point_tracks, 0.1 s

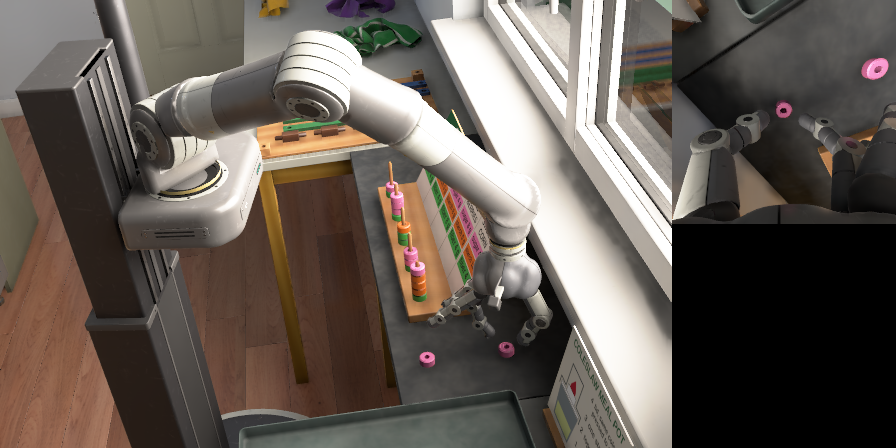R 302 189 1491, 10 82 56, -90 -16 40, 40, tips 0 -32 176, 30 125 156, 0 31 178, -30 119 162. Camera 1083, -11 -82 -56
0: (506.0, 276.8, 1.424)
1: (522.0, 333.5, 1.479)
2: (488.8, 326.3, 1.503)
3: (0.000, -0.032, 0.176)
4: (0.030, 0.125, 0.156)
5: (0.000, 0.031, 0.178)
6: (-0.030, 0.119, 0.162)

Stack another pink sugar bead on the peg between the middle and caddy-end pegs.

0: (506.0, 282.4, 1.432)
1: (522.1, 338.7, 1.487)
2: (488.7, 331.3, 1.511)
3: (0.000, -0.033, 0.176)
4: (0.030, 0.125, 0.157)
6: (-0.030, 0.124, 0.157)
